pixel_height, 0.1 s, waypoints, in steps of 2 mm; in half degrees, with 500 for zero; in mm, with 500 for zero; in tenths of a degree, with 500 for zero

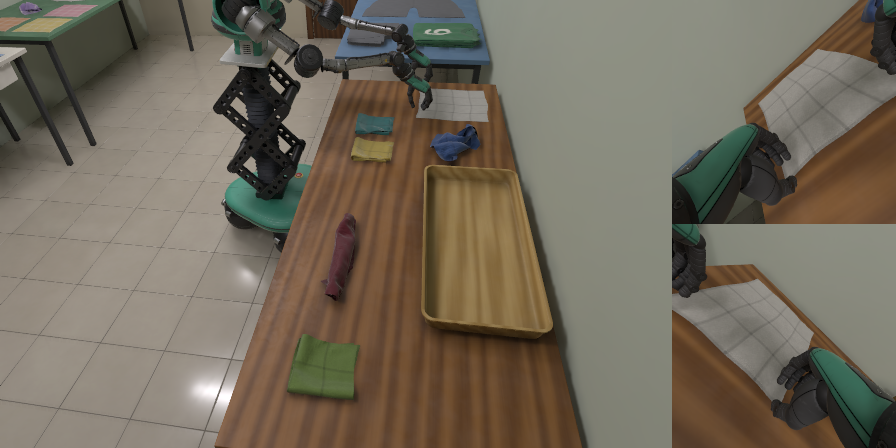R 301 855 1684, -1 100 0, 100 1 -2, 22, tips 15 28 124, 21 65 125, 4 66 125, -13 66 122, -28 68 110. L 339 857 1906, -2 100 0, -97 -2 24, 22, tips 15 -28 124, 21 -65 125, 4 -65 125, -13 -66 122, -28 -68 109. Base. Camera 1680, -2 66 75, 100 3 0

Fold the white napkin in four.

R418107405499499499500t500500500i500500501m500500500r500501500l500501500 L420084404499501497499t500499500i500499500m500500500r500500500l500500500 B500500500
